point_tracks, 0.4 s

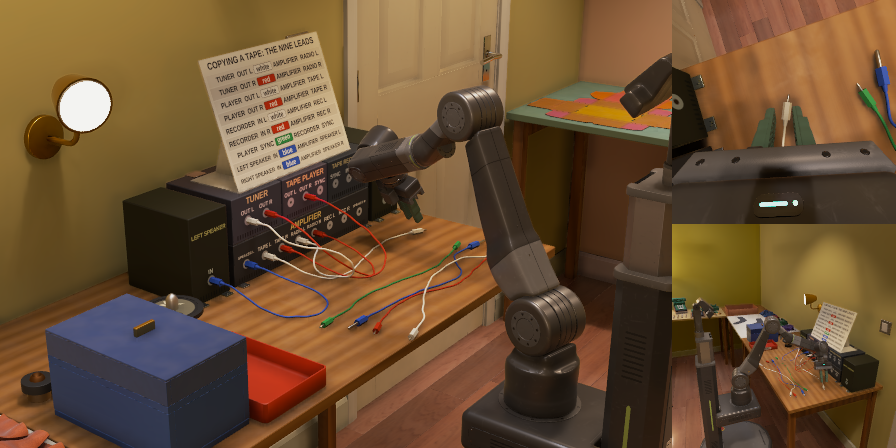R 186 -21 2558, 39 70 59, 62 27 -73, 21. Base. Camera 1738, -1 -94 -35
0: (394.4, 177.8, 2.487)
1: (406.6, 211.9, 2.573)
2: (418.2, 216.4, 2.542)
base: (0.000, 0.000, 0.000)

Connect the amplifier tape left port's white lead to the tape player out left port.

0: (395.6, 178.9, 2.490)
1: (407.4, 212.6, 2.577)
2: (419.2, 217.1, 2.547)
